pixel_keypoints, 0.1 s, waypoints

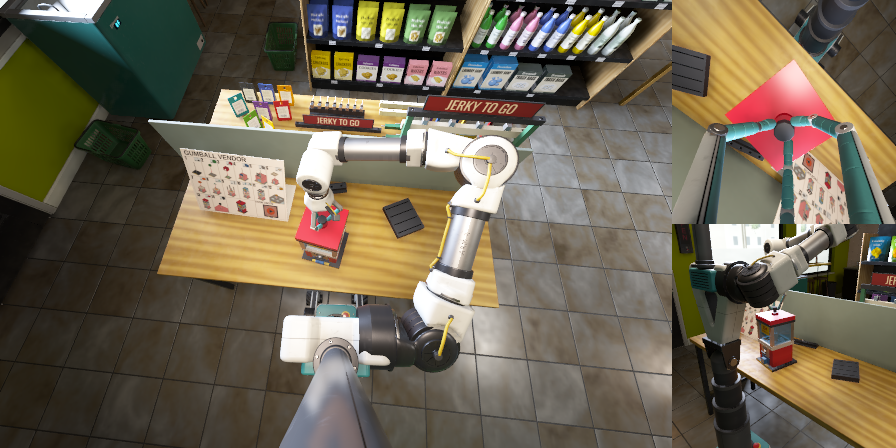R -48 -15 863, 0 36 93, -99 11 -4, 29, tips 0 -20 200, 20 6 200, -14 16 199. Base. Camera 1126, 0 -36 -93

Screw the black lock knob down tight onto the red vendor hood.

R483469500490491499479493500t500499500i500501500m499499500 B500499500
